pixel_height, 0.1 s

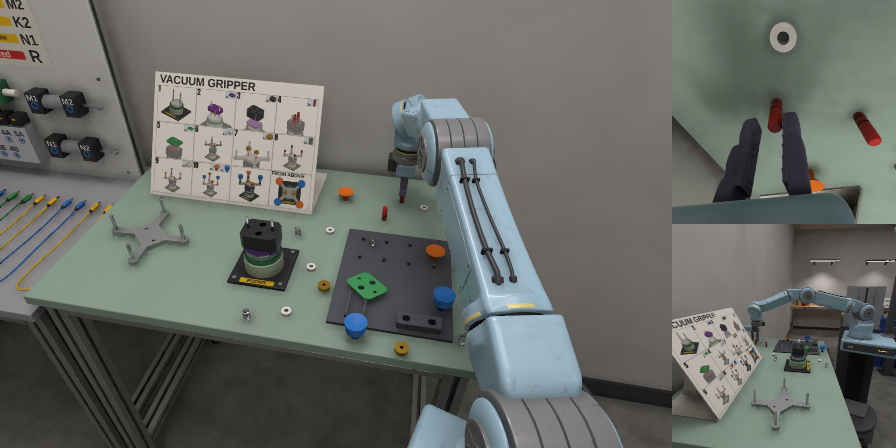R 175 609 899, 0 100 0, -19 0 -98, 21. Base. Camera 651, 1 62 78, 100 -2 0

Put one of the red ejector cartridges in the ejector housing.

R402189042500500500494
